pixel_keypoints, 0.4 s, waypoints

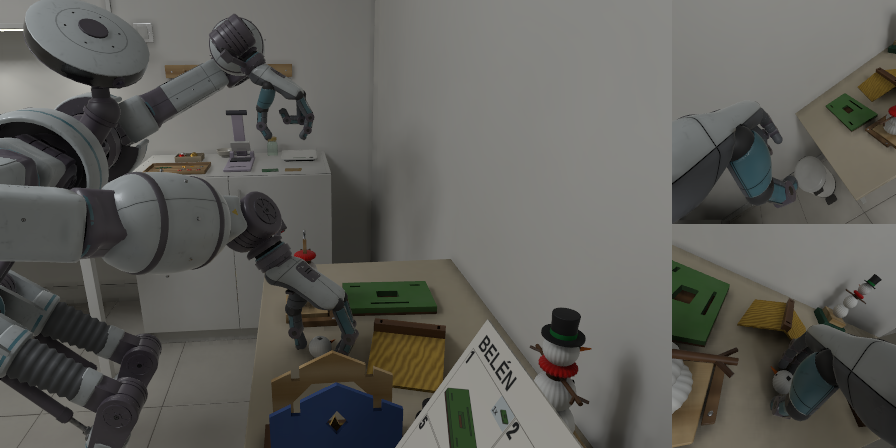R -30 214 897, 0 94 33, 93 12 -36, 51, tips 22 23 153, 33 95 155, 9 94 154. L -123 -218 1228, 1 94 34, -100 1 -1, 41, tips 22 -16 147, 22 -101 148, 8 -54 93. Base. Camera 522, -1 -94 -33

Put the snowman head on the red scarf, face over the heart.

R482586500466672499500683501t500503500i500495500m500496500 L447290500438366500460365500t500500500i500500500m500500500 B500500500
